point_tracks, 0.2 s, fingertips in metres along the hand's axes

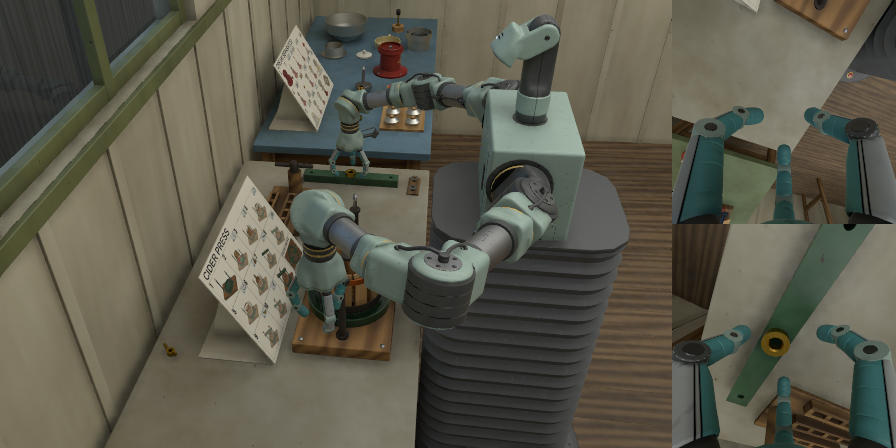R 49 -182 2172, 3 80 60, -16 59 -79, 84, tips 0 -50 147, 43 25 147, -43 25 147. L -26 171 1247, 2 80 60, 70 -44 57, 53, tips 0 35 147, 30 -18 146, -30 -17 147. Base. Camera 1926, -2 -80 -60
0: (349.0, 136.8, 2.100)
1: (351.7, 160.5, 2.213)
2: (347.4, 176.9, 2.131)
3 thumb: (0.000, -0.050, 0.147)
4 index: (0.043, 0.025, 0.147)
5 middle: (-0.043, 0.025, 0.147)
10: (319.3, 264.3, 1.175)
11: (334.8, 302.5, 1.268)
12: (307.6, 322.4, 1.226)
13 thumb: (0.000, 0.035, 0.147)
14 index: (0.030, -0.018, 0.146)
15 middle: (-0.030, -0.017, 0.147)
base: (0.000, 0.000, 0.000)

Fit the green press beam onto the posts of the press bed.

0: (348.8, 136.8, 2.100)
1: (351.5, 160.4, 2.212)
2: (347.2, 176.8, 2.130)
4 index: (0.044, 0.025, 0.147)
10: (319.4, 264.3, 1.175)
11: (334.9, 302.5, 1.268)
12: (307.7, 322.4, 1.226)
